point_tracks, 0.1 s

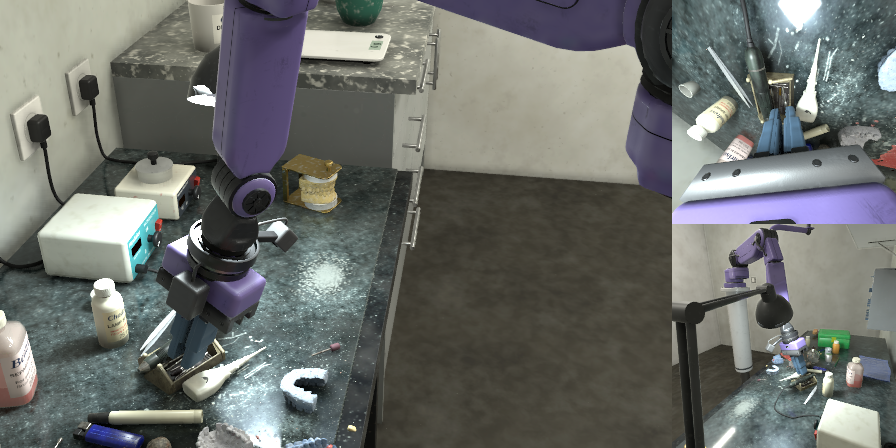R -158 133 834, -34 79 52, 79 53 -29, 8. Camera 583, 0 -86 -51
0: (216.1, 262.6, 0.772)
1: (177.0, 340.4, 0.838)
2: (196.7, 355.9, 0.830)

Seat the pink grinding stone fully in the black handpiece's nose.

0: (228.9, 249.4, 0.762)
1: (188.5, 331.1, 0.826)
2: (211.0, 345.4, 0.820)
